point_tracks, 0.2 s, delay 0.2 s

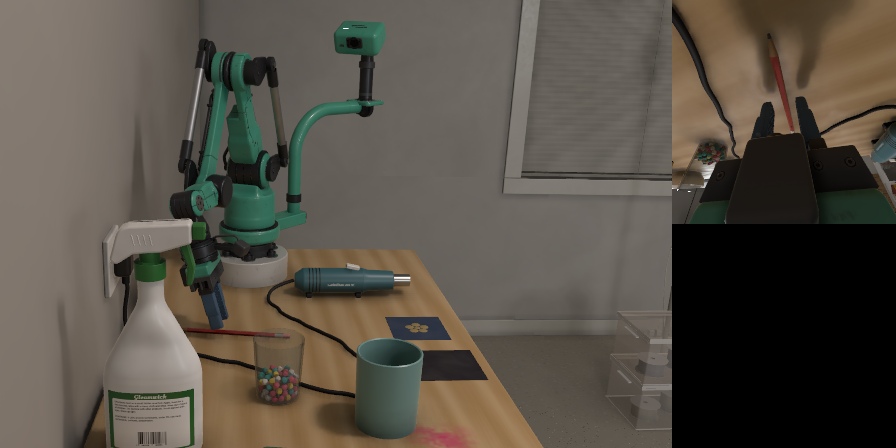R -180 141 1154, 22 94 25, 7 -27 96, 25. Camera 489, 4 -96 -27
0: (196.3, 242.0, 1.124)
1: (214.0, 321.4, 1.132)
2: (220.5, 309.9, 1.176)

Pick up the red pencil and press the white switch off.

0: (196.7, 251.5, 1.128)
1: (214.3, 330.6, 1.136)
2: (220.7, 318.8, 1.180)
